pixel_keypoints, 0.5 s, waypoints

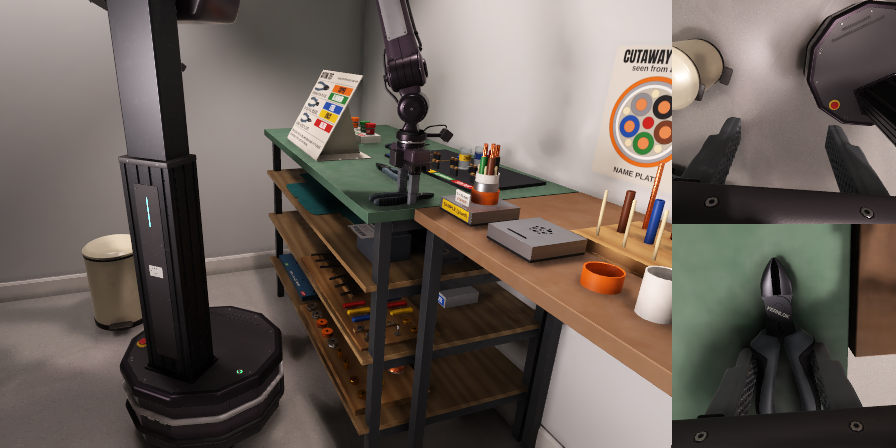R 170 -67 1111, -2 93 36, 32 34 -88, 43. L -601 -390 1600, -2 94 35, 61 29 -74, 66. Base. Camera 1187, 2 -94 -35

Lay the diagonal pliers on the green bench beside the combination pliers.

R573347486565419482574427489 L322276496331332496322328496 B500500500
